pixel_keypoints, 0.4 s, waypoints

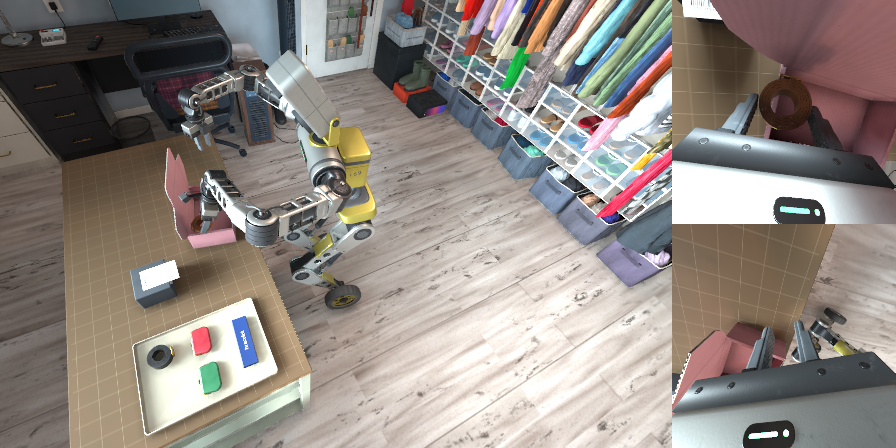R -540 -324 1357, -7 60 79, 57 -63 53, 29. L -475 -9 1185, -44 63 63, -29 -77 56, 69. Base. Camera 1104, 6 -60 -80

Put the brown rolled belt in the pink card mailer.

R361344500364385500373376500 L373460565366480558367503565 B500500500
